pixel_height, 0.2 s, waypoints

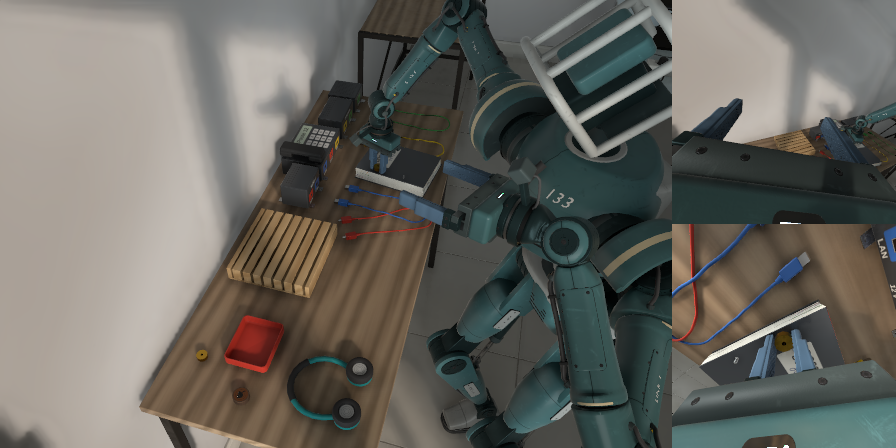R 100 1057 1277, -1 100 0, -76 0 65, 23. L 127 555 630, -77 7 63, 63 17 76, 110. Base. Camera 1112, -1 71 70, 100 2 0

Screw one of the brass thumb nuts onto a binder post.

R377166054500561499494 L430182557 B500500500
